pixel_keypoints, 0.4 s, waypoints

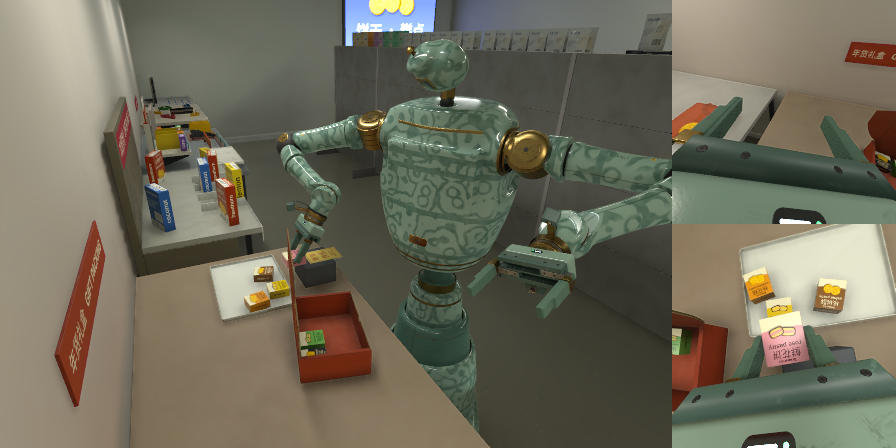R -130 96 1284, -48 87 14, -42 -37 83, 54. L 275 119 661, -73 48 -48, -60 -13 79, 110. Base. Camera 742, -1 -91 -42

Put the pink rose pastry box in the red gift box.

R494514432477573439471557438 L704551500633594500708626500 B500500500
